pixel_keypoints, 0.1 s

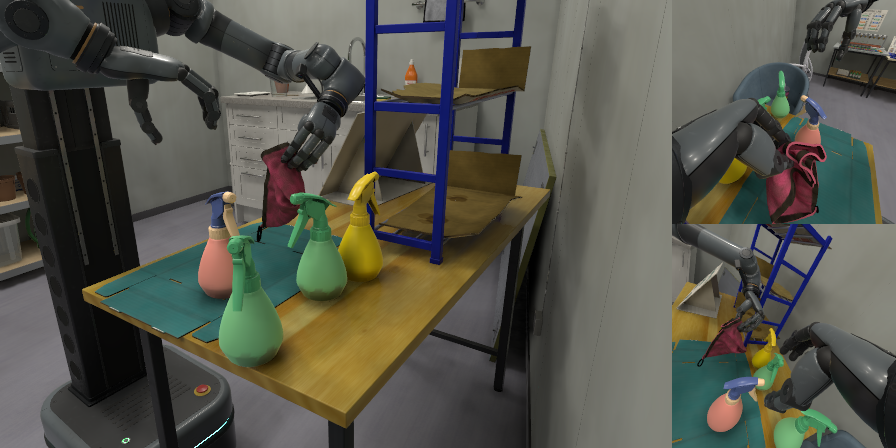R -232 -149 709, 21 79 58, 91 -38 19, 65, tips 17 6 124, 27 87 124, 6 88 124, -16 88 121. L -93 -130 937, -62 77 15, -18 -33 93, 2, tips 13 -29 123, 23 -46 123, 6 -48 125, -12 -46 120. Base. Camera 413, -1 -94 -34

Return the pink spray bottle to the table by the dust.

R343261571338388535385366567t500500500i500500500m500500500r500499500 L489328500452401497453403503t505484496i499508496m500506496r500500500 B500500500
